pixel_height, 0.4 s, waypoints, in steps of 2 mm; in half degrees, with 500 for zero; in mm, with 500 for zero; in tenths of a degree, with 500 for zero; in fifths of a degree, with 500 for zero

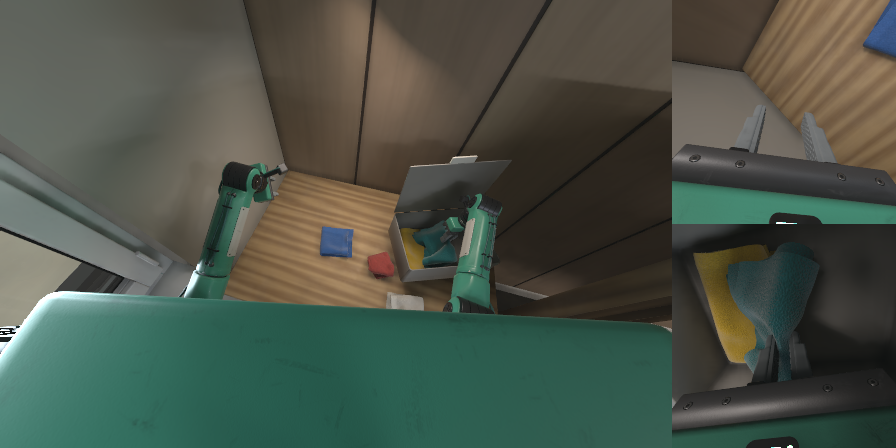R 433 781 415, -18 98 -2, 98 18 9, 13. L -220 596 523, 11 81 57, 19 54 -82, 42. Base. Head 3 58. Camera 1702, 0 85 53, 100 0 0

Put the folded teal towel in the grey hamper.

R453242439502500473495 L272186553 E499500
